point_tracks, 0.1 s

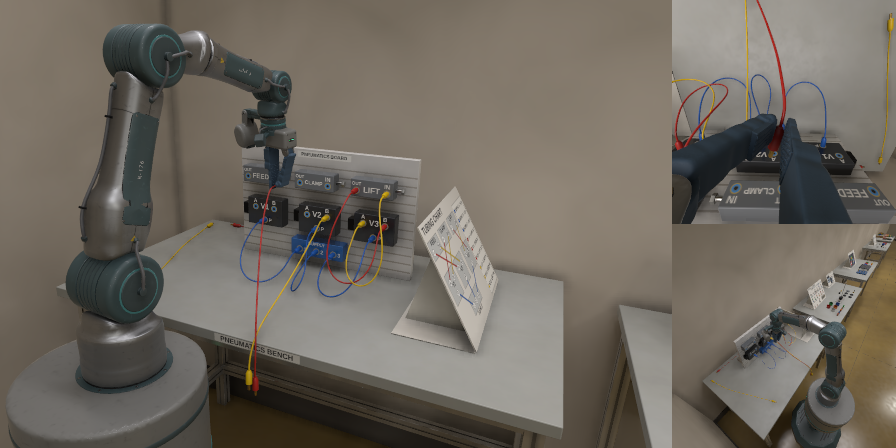R -157 -106 1299, 0 92 39, -79 -24 56, 11. Base. Camera 593, 3 -95 -31
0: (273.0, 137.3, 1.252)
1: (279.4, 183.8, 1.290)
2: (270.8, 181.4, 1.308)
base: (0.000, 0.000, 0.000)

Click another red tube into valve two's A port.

0: (280.6, 155.6, 1.295)
1: (287.1, 199.6, 1.337)
2: (278.9, 197.9, 1.350)
